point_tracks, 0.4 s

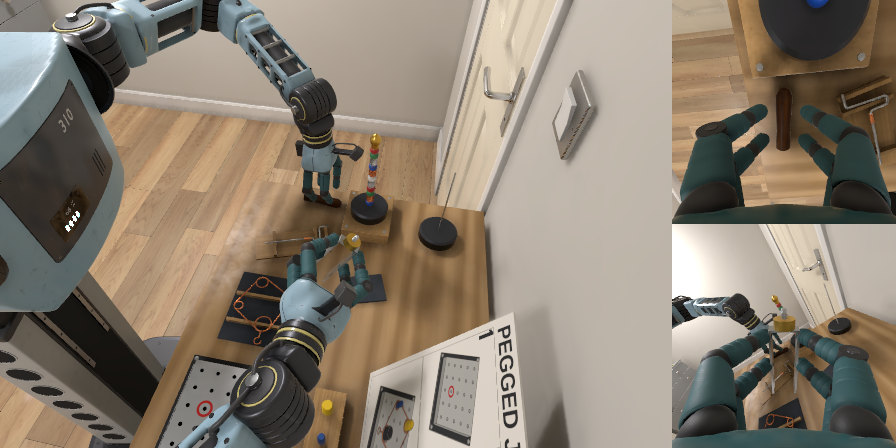R 3 45 585, 30 -63 72, 80 58 17, 24, tips 19 -20 130, 19 20 131, -19 20 130, -19 -20 130. L -25 -76 928, 8 67 74, -29 72 -63, 33, tips 19 24 131, 19 -25 131, -19 -25 131, -19 25 131. Base. Camera 699, 1 -65 -76
0: (306.9, 324.3, 0.499)
1: (324.0, 246.5, 0.581)
2: (349.4, 264.3, 0.589)
3: (0.019, -0.020, 0.130)
4: (0.019, 0.020, 0.131)
5: (-0.019, 0.020, 0.130)
6: (-0.019, -0.020, 0.130)
10: (317.9, 144.9, 0.840)
11: (320.0, 196.8, 0.911)
12: (327.4, 180.7, 0.945)
13: (0.019, 0.024, 0.131)
14: (0.019, -0.025, 0.131)
15: (-0.019, -0.025, 0.131)
16: (-0.019, 0.025, 0.131)
base: (0.000, 0.000, 0.000)

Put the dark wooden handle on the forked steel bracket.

0: (306.9, 324.6, 0.498)
1: (328.3, 249.6, 0.582)
2: (345.3, 261.6, 0.587)
3: (0.019, 0.005, 0.119)
4: (0.019, -0.021, 0.103)
5: (-0.019, -0.021, 0.103)
6: (-0.019, 0.020, 0.105)
10: (318.3, 146.3, 0.841)
11: (320.4, 198.0, 0.913)
12: (327.8, 181.9, 0.946)
16: (-0.019, 0.024, 0.131)
